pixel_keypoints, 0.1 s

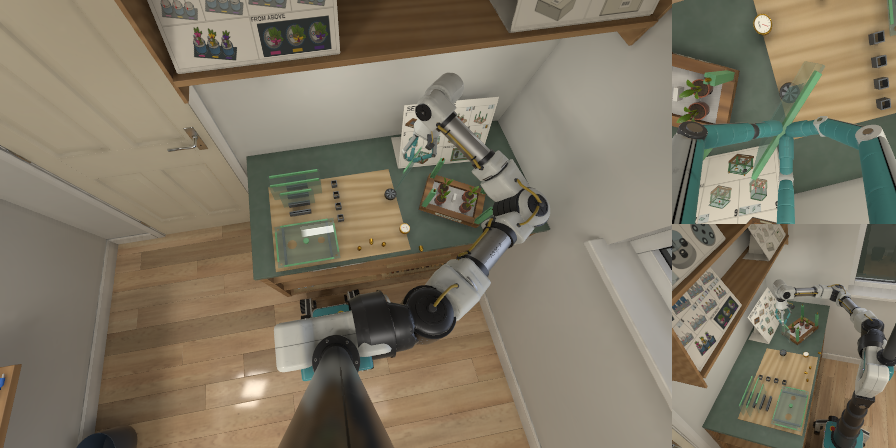R 282 -238 988, -3 40 92, -82 -54 20, 2, tips 0 -8 195, 5 5 194, -5 6 195. Base. Camera 1161, 0 -36 -93

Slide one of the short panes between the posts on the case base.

R609358486597394489594393486t500515494i491489495m509489495 B500500500
